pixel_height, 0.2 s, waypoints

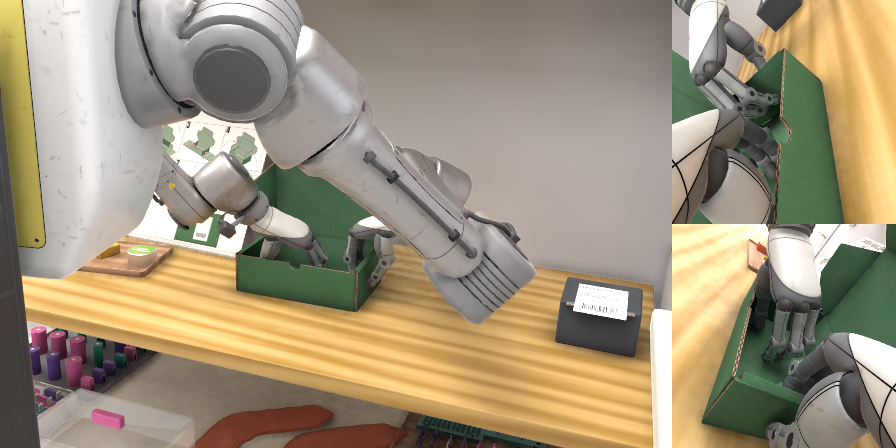R 68 503 1212, -8 99 7, -79 -11 60, 7, tips 17 39 132, 25 59 132, 6 65 132, -11 71 130. L -66 521 1241, 2 96 26, -100 4 -9, 48, tips 14 -22 134, 25 -86 135, 7 -87 135, -11 -88 132. Base. Camera 540, 1 31 95, 100 -3 0

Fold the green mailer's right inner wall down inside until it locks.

R363282029487500486493t500534484i498486494m499489496r500496499 L288287002499500502485t501495499i500518497m500500500r500500500 B500500500
